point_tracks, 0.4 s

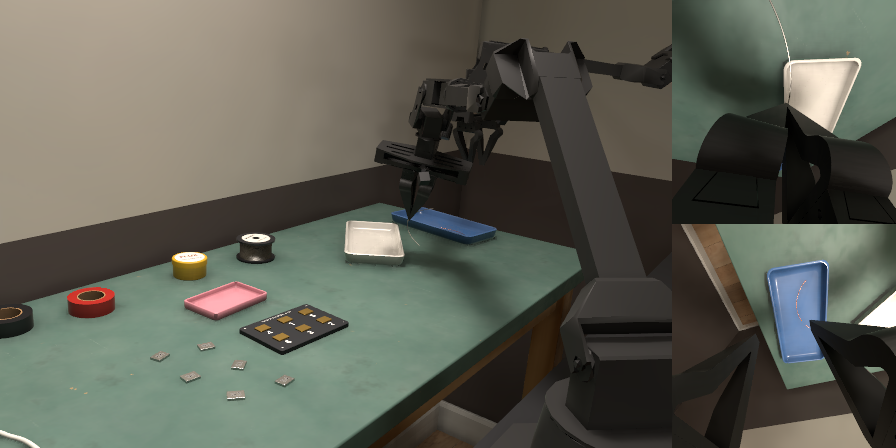R 269 -124 1245, -6 96 27, -64 17 -75, 50. L 125 -19 1060, -14 87 48, -94 -27 22, 0. Camera 358, 5 -96 -28
0: (481.4, 96.3, 1.212)
1: (482.2, 157.4, 1.271)
2: (465.0, 161.0, 1.218)
10: (425.5, 144.1, 1.003)
11: (404.7, 209.8, 1.063)
12: (416.4, 213.1, 1.058)

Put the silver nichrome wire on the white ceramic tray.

0: (481.4, 96.4, 1.212)
1: (482.2, 157.5, 1.271)
2: (465.0, 161.0, 1.218)
10: (400.4, 140.4, 1.030)
11: (375.4, 195.7, 1.107)
12: (386.6, 199.0, 1.107)
